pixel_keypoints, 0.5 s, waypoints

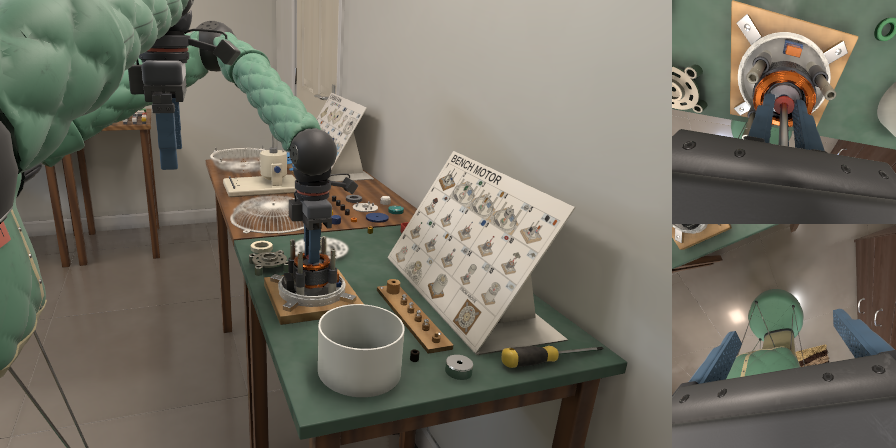R -229 -103 744, -3 94 35, 22 35 -91, 110. L -48 59 1077, -3 94 35, 30 35 -89, 23. Camera 540, 3 -94 -35

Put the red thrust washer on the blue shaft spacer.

R329254499339375499333406499 L476458500479551494471534506
